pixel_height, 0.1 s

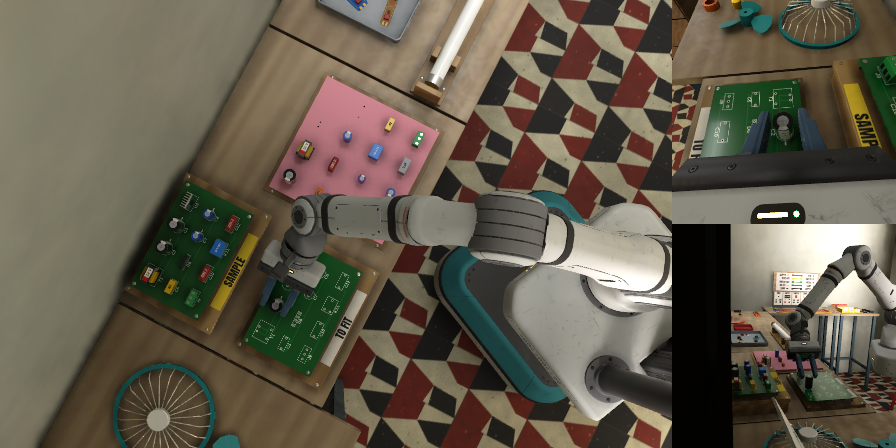R -120 1373 -27, -36 61 -70, -89 0 46, 33. Camera 1430, 0 100 9, 100 0 0

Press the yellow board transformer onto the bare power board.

R277285079500500500500
